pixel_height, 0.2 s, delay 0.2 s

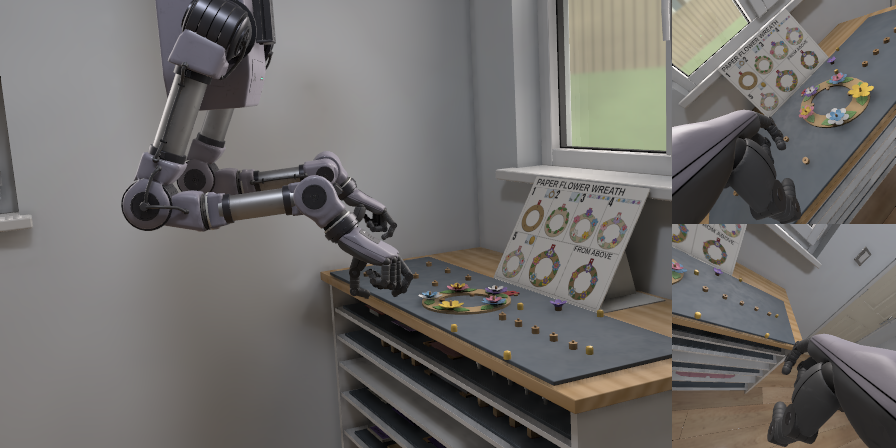R 55 370 1409, 0 100 0, 99 0 -17, 22, tips 15 21 109, 23 73 110, 5 43 74, -11 40 66, -27 37 59. L 69 370 1989, 0 100 0, -99 0 -12, 23, tips 15 -20 108, 23 -73 109, 5 -43 74, -11 -40 66, -27 -37 59. Base. Camera 519, -1 16 99, 100 7 0

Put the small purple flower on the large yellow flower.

R380298149500500500499t500500500i500499500m500500500r500500499l500501499 L372240149500500500499t500500500i500500500m500500500r500500499l500500500 B509486640
